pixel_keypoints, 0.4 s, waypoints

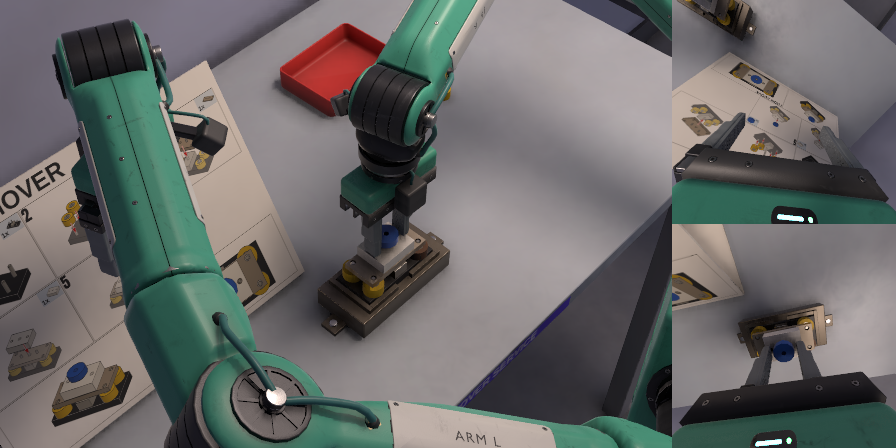R 61 12 1277, 1 66 75, 72 -53 45, 37. L -199 -2 1092, 2 65 76, -42 69 -59, 110. Camera 1073, -1 -65 -76

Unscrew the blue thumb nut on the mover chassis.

R553409499528516509572511491 L287371500272563500338432500
